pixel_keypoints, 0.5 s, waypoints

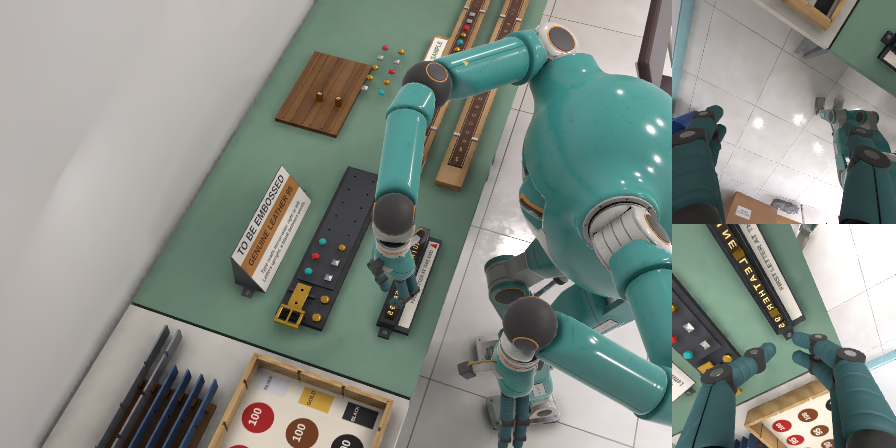R 105 127 1494, 4 61 79, 68 57 -47, 17, tips 0 -18 145, 12 17 147, -12 17 146. L 259 273 1242, 0 60 80, -9 -80 60, 126, tips 0 75 145, 12 -74 147, -12 -74 147. Base. Camera 1394, 0 -60 -80

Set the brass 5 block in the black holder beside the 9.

R555540495546585497562605495t500500500i500500500m500500500 B500500500
